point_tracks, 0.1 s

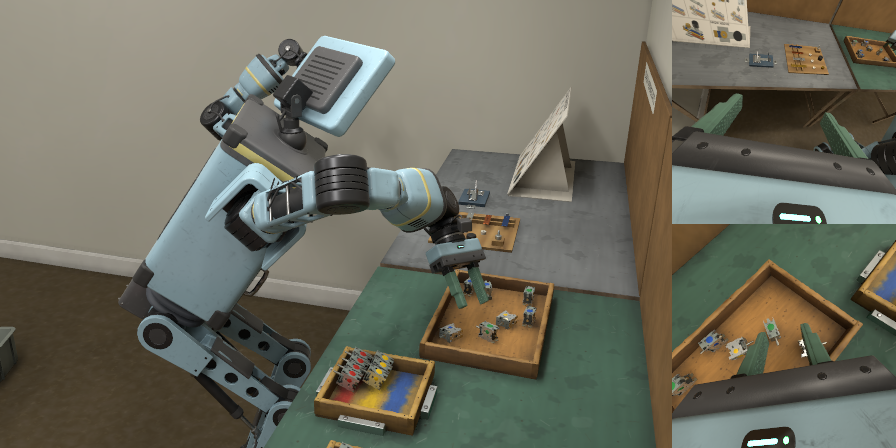R 275 153 1465, 29 91 -30, -86 11 -50, 46. L 9 -394 2227, 71 68 -18, -53 34 -78, 110. Base. Camera 791, -1 -92 -38
0: (450.7, 244.2, 1.501)
1: (483.3, 296.0, 1.481)
2: (458.4, 301.3, 1.448)
10: (310.2, 69.7, 2.249)
11: (326.4, 99.1, 2.176)
12: (348.6, 90.4, 2.277)
base: (0.000, 0.000, 0.000)

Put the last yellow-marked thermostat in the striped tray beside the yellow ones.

0: (457.7, 241.8, 1.525)
1: (495.3, 288.3, 1.517)
2: (475.0, 297.1, 1.477)
10: (310.1, 69.7, 2.249)
11: (326.4, 99.1, 2.176)
12: (348.6, 90.3, 2.277)
